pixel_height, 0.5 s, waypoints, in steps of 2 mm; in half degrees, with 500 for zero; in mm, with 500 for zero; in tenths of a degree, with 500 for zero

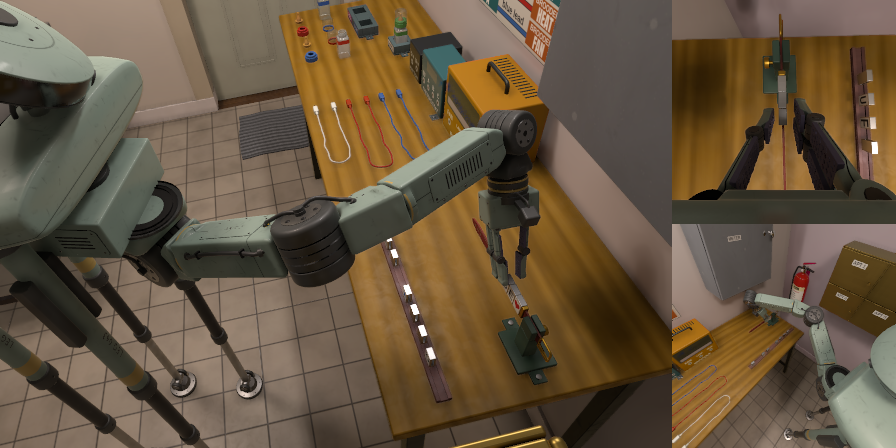R 243 706 495, 8 89 -45, -99 0 -17, 25. Base. Camera 1662, -7 75 66, 100 9 0

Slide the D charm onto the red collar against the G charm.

R469238484500500500500 B500500500
